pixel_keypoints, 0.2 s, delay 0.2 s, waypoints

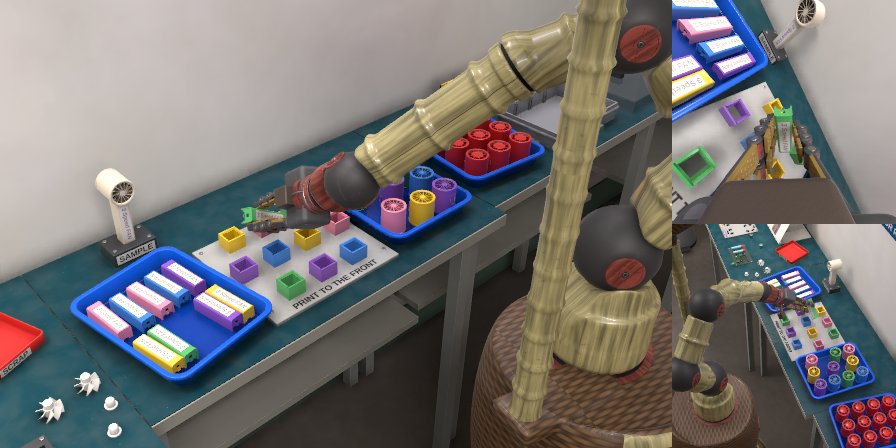R -126 -15 1327, -54 17 82, -6 -98 17, 24. Base. Camera 1660, -1 -82 -58

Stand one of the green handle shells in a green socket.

R473456522434481518440451521 B501499500
